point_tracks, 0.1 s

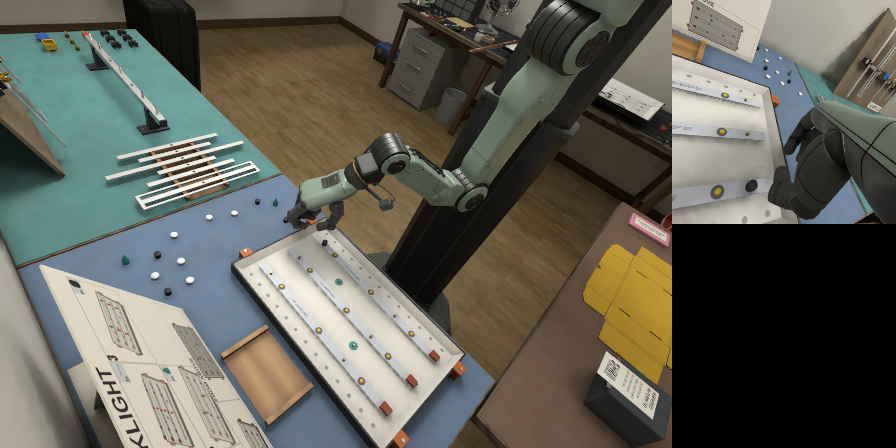R -62 11 849, -27 67 69, -95 -7 -30, 9, tips 22 36 129, 24 76 130, 8 52 89, -13 48 79. Base. Camera 1469, 23 -67 -70
0: (321.8, 191.4, 0.766)
1: (315.4, 227.9, 0.853)
2: (303.7, 227.1, 0.844)
3: (0.022, 0.036, 0.129)
4: (0.024, 0.076, 0.130)
5: (0.008, 0.052, 0.089)
6: (-0.013, 0.048, 0.079)
base: (0.000, 0.000, 0.000)

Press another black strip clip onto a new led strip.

0: (310.9, 185.9, 0.770)
1: (305.3, 222.5, 0.858)
2: (293.8, 223.1, 0.846)
3: (0.023, 0.036, 0.129)
4: (0.023, 0.076, 0.130)
5: (0.007, 0.052, 0.089)
